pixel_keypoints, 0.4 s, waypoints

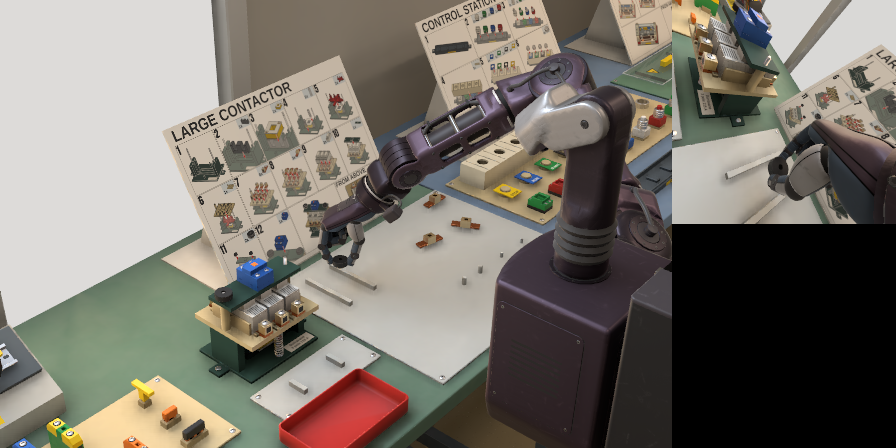R 8 57 1665, 1 86 52, -99 -7 14, 10, tips 13 25 104, 13 56 105, 5 38 53, -9 36 47, -18 35 43. Base. Camera 979, -1 -85 -52

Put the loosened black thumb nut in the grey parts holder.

R507488520514581519503578519t501506499i500494499m500499501r500500500l501500500 B500500500
